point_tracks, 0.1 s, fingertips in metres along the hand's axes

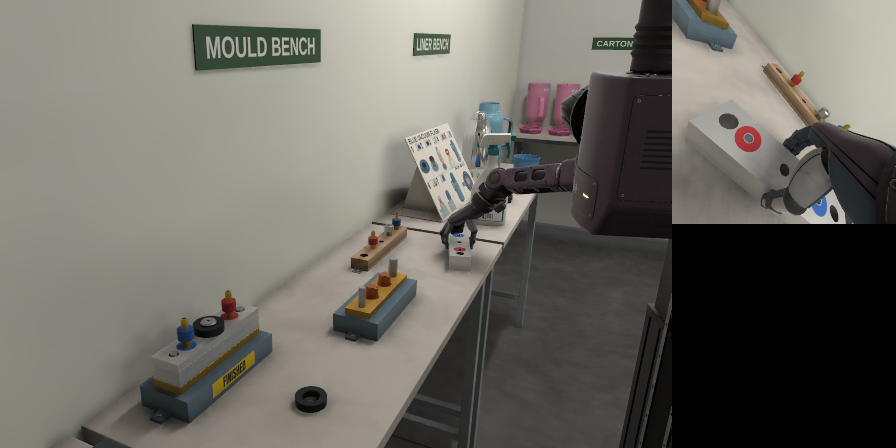R 335 56 1500, 0 95 32, -98 -6 17, 48, tips 12 9 105, 19 70 105, 5 70 105, -9 34 52, -17 33 47. Base. Camera 559, 0 -95 -32
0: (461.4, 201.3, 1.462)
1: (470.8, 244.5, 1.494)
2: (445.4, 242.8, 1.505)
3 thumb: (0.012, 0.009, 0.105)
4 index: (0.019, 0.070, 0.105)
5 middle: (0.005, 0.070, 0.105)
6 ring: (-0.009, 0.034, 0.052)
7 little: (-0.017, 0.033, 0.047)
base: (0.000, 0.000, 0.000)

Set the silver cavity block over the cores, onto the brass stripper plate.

0: (460.3, 199.0, 1.453)
1: (466.9, 242.4, 1.486)
2: (446.9, 241.1, 1.495)
3 thumb: (0.016, 0.054, 0.088)
4 index: (0.018, 0.046, 0.100)
5 middle: (0.004, 0.046, 0.098)
6 ring: (-0.009, 0.034, 0.051)
7 little: (-0.018, 0.033, 0.045)
